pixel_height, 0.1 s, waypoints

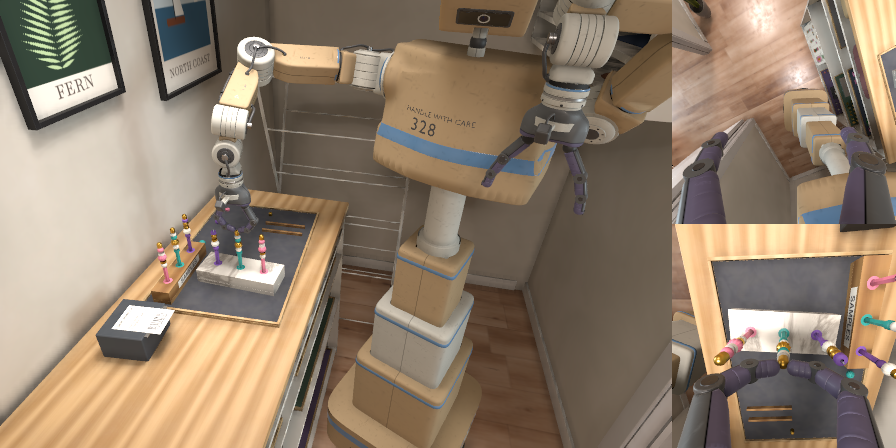R -244 636 926, 0 100 0, -97 0 22, 7, tips 0 -12 130, 0 11 131. L 340 321 612, 0 100 0, -82 0 57, 126, tips 0 75 146, 0 -74 147. Base. Camera 806, 2 54 84, 100 -4 0

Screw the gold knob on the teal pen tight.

R236231170500544500493t500514491i500476483 L531191485500500500500 B500500500
